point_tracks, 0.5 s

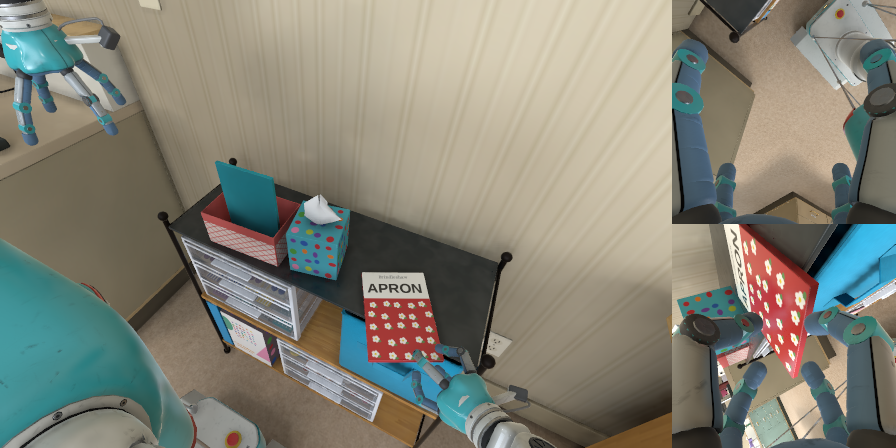R 163 243 577, -31 -23 92, -65 76 -3, 46, tips 0 -30 123, 29 0 123, 0 29 123, -29 0 123. L -403 -169 519, -2 71 71, 89 33 -31, 126, tips 0 73 123, 73 0 123, 0 -73 123, -73 0 123. Camera 1359, 2 -71 -71
0: (477.3, 415.4, 0.467)
1: (440.5, 348.1, 0.578)
2: (416.3, 377.2, 0.576)
3: (0.000, -0.030, 0.123)
4: (0.029, 0.000, 0.123)
5: (0.000, 0.029, 0.123)
6: (-0.029, 0.000, 0.123)
10: (29.8, 29.7, 0.435)
11: (109.6, 126.9, 0.497)
12: (48.6, 104.9, 0.542)
13: (0.000, 0.073, 0.123)
14: (0.073, 0.000, 0.123)
15: (0.000, -0.073, 0.123)
16: (-0.073, 0.000, 0.123)

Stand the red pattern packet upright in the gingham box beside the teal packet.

0: (446.1, 424.0, 0.501)
1: (422.2, 351.4, 0.603)
2: (398.4, 376.6, 0.613)
4: (0.029, 0.000, 0.122)
5: (0.000, 0.030, 0.123)
6: (-0.030, 0.000, 0.123)
10: (29.7, 29.7, 0.434)
11: (109.6, 126.8, 0.497)
12: (48.6, 104.8, 0.541)
